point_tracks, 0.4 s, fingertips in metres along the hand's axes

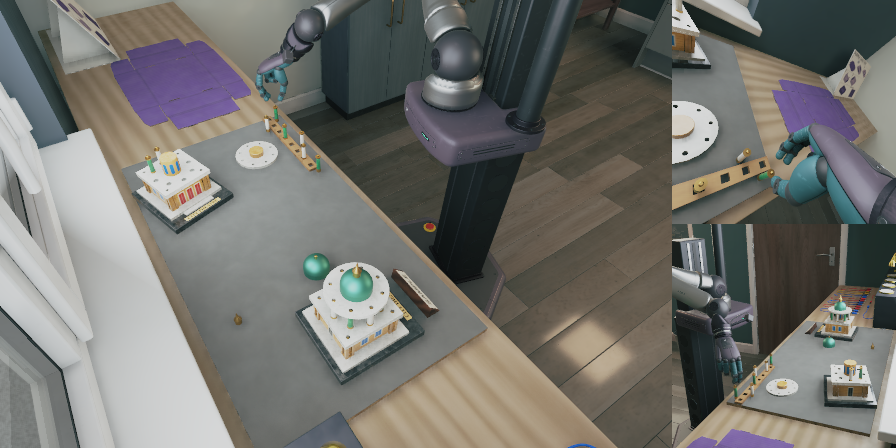R -180 -369 1313, 0 69 72, -97 -17 17, 24, tips 15 28 124, 24 66 125, 7 67 125, -10 40 66, -22 39 59. Base. Camera 798, -1 -69 -73
0: (268.1, 55.2, 1.227)
1: (279.8, 96.0, 1.310)
2: (265.5, 94.1, 1.317)
3 thumb: (0.015, 0.028, 0.124)
4 index: (0.024, 0.066, 0.125)
5 middle: (0.007, 0.067, 0.125)
6 ring: (-0.010, 0.040, 0.066)
7 little: (-0.022, 0.039, 0.059)
base: (0.000, 0.000, 0.000)

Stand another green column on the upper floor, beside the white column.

0: (269.4, 59.0, 1.237)
1: (281.1, 99.2, 1.320)
2: (266.7, 97.3, 1.328)
3 thumb: (0.015, 0.027, 0.124)
4 index: (0.024, 0.067, 0.125)
6 ring: (-0.010, 0.040, 0.065)
7 little: (-0.021, 0.039, 0.058)
